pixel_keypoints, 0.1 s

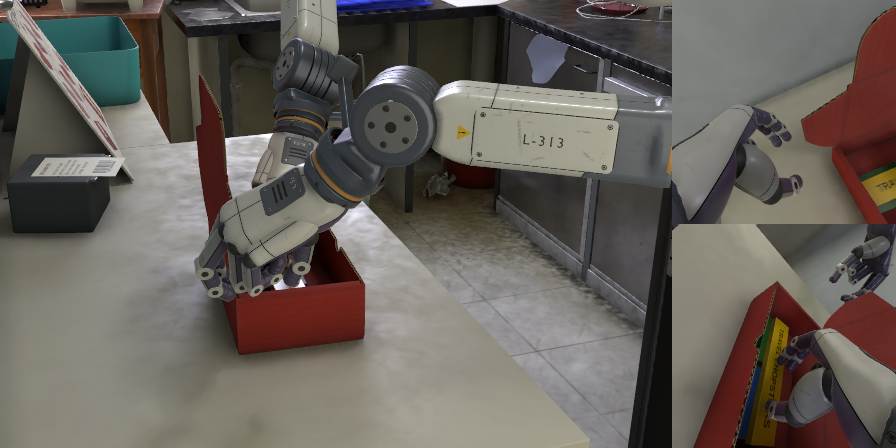R -61 36 1147, -25 91 32, 4 34 -94, 46, tips 15 16 125, 24 77 126, 6 78 125, -10 40 66, -22 39 59. L -72 50 911, -9 71 70, 97 -10 23, 46, tips 14 -17 124, 24 -77 125, 6 -78 125, -10 -40 66, -21 -39 59. Base. Camera 1311, 0 -92 -39

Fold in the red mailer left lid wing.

R472417506447543503449572507t500500500i500500500m500500500r500500500l500500500 L428437500455574499391585501t500500500i500500500m500500500r500499500l500500500
